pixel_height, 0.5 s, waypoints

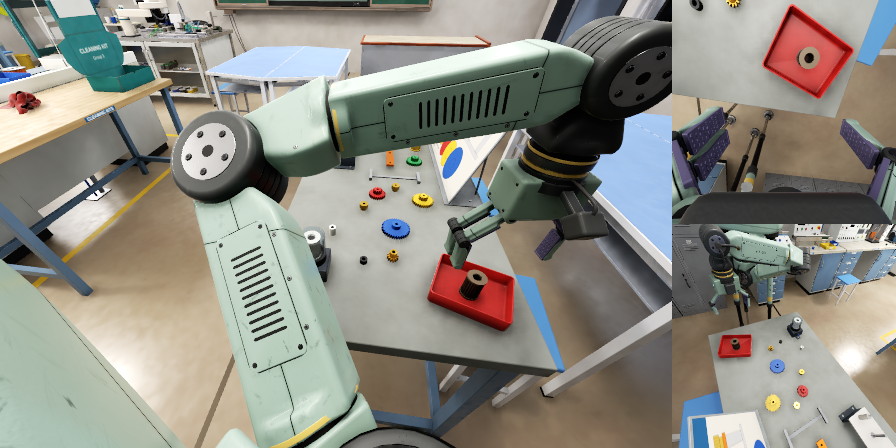R 237 298 260, 0 100 0, 100 0 2, 120. Base. Camera 493, 0 67 74, 100 0 0

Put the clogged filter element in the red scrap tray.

done
